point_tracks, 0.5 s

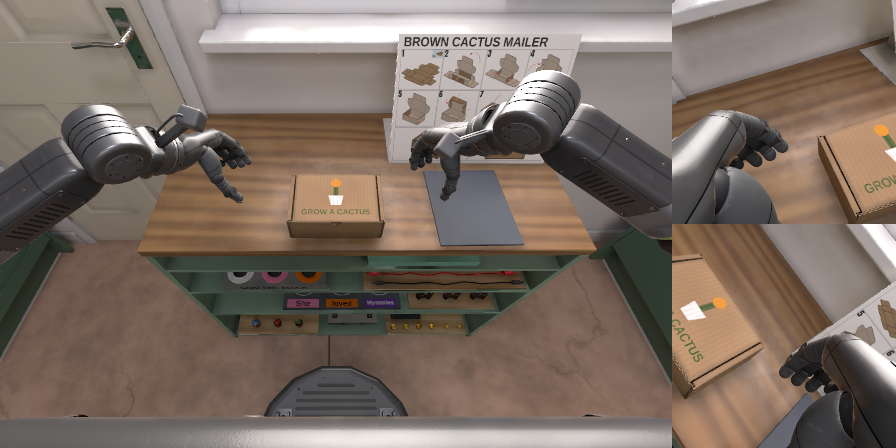R 175 -85 569, 0 59 81, -42 -73 53, 72, tips 15 3 124, 21 90 126, 4 91 126, -12 91 121, -27 92 108. L -177 -86 568, 44 50 75, 4 82 -57, 75, tips 15 -2 124, 21 -92 125, 4 -92 125, -12 -93 122, -27 -93 108. Base. Head 0 55. Camera 1401, 0 -55 -83
0: (448.8, 121.5, 0.472)
1: (444.9, 194.0, 0.544)
2: (415.6, 161.4, 0.593)
3: (0.015, 0.003, 0.124)
4: (0.021, 0.090, 0.126)
5: (0.004, 0.091, 0.126)
6: (-0.012, 0.091, 0.121)
7: (-0.027, 0.092, 0.108)
10: (187.2, 128.8, 0.478)
11: (235.5, 196.1, 0.540)
12: (242.4, 158.2, 0.595)
13: (0.015, -0.002, 0.124)
14: (0.021, -0.092, 0.125)
15: (0.004, -0.092, 0.125)
16: (-0.012, -0.093, 0.122)
17: (-0.027, -0.093, 0.108)
base: (0.000, 0.000, 0.000)
head: (-0.001, 0.960)

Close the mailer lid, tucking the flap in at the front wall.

done
